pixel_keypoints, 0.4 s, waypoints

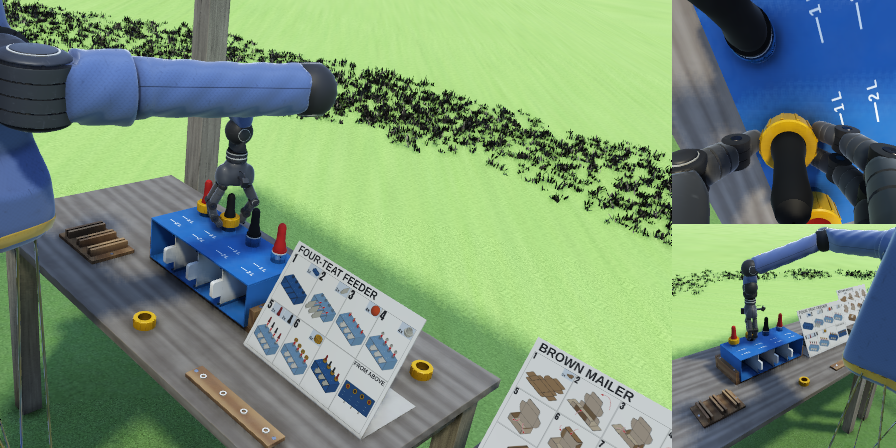R -303 -19 2068, -15 89 43, -91 5 -42, 48, tips 0 -33 176, 15 38 178, -15 36 178. Base. Camera 1093, 14 -89 -43

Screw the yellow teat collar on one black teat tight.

R398432499403493489388486510t500513496i500489498m500488497 B500500500
